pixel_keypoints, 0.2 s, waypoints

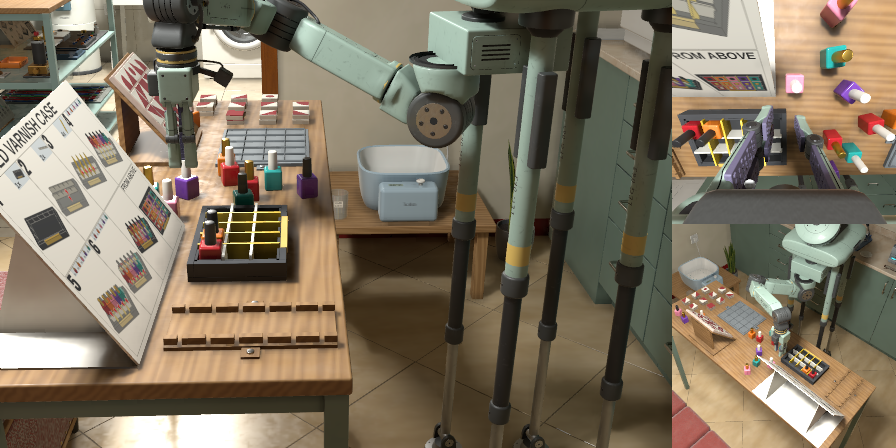R -249 -117 1347, 0 91 40, -3 -40 91, 27. Base. Camera 562, 1 -92 -40

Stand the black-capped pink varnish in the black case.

R343286500347400500351386500 B507462500
